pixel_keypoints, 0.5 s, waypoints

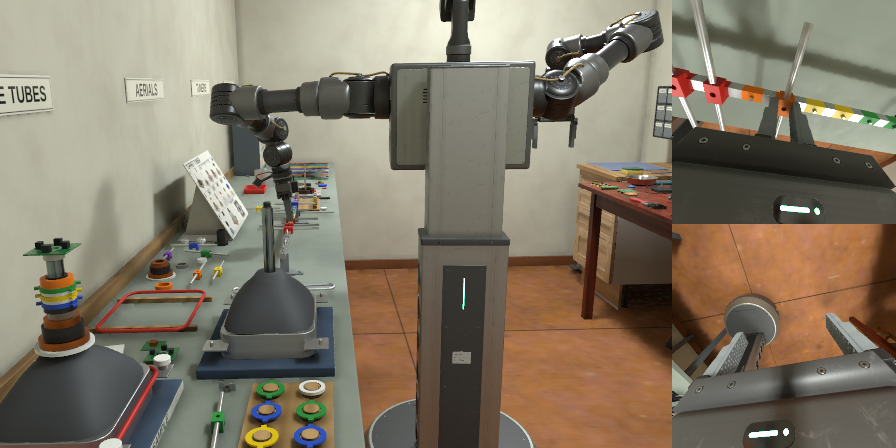R 703 -258 1937, 2 97 23, 100 -3 5, 110. L -151 -25 1973, 18 96 23, -2 -23 97, 17. Base. Camera 516, -2 -97 -23

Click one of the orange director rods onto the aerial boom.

R717324500 L447434500454484504453489496 B500500500
